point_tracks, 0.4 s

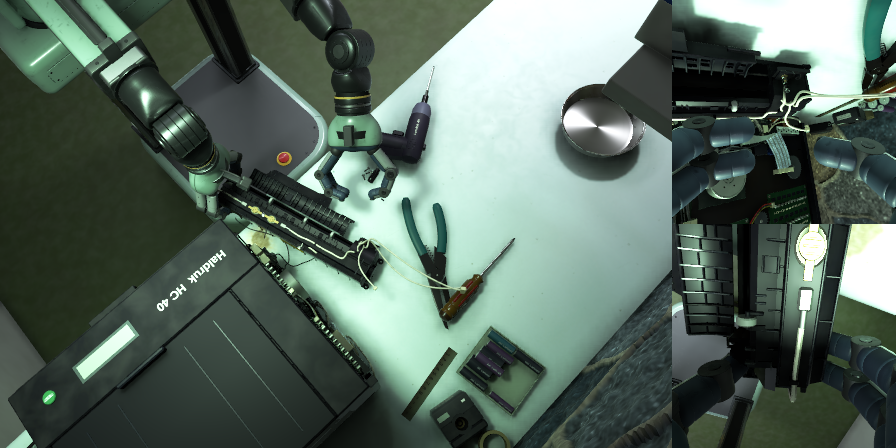R -203 -60 1015, 10 31 95, -40 88 -25, 47, tips 0 -33 145, 12 33 146, -12 30 146. L 38 -42 925, 7 94 34, 95 4 -29, 36, tips 0 27 129, 12 -26 131, -12 -26 130. Camera 1765, -9 -32 -94
0: (206.8, 165.0, 0.902)
1: (235.2, 175.8, 1.024)
2: (219.3, 206.9, 1.007)
3: (0.000, -0.033, 0.145)
4: (0.012, 0.033, 0.146)
5: (-0.012, 0.030, 0.146)
10: (353.3, 128.6, 0.884)
11: (373.0, 198.8, 0.916)
12: (341.4, 197.9, 0.933)
13: (0.000, 0.027, 0.129)
14: (0.012, -0.026, 0.131)
15: (-0.012, -0.026, 0.130)

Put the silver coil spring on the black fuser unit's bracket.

0: (205.2, 165.5, 0.901)
1: (231.7, 179.4, 1.021)
2: (220.0, 204.0, 1.008)
3: (0.000, 0.000, 0.132)
4: (0.012, 0.005, 0.137)
5: (-0.012, 0.008, 0.140)
10: (348.6, 139.7, 0.903)
11: (369.0, 207.8, 0.935)
12: (338.3, 206.9, 0.953)
13: (0.000, 0.028, 0.130)
15: (-0.012, -0.025, 0.131)
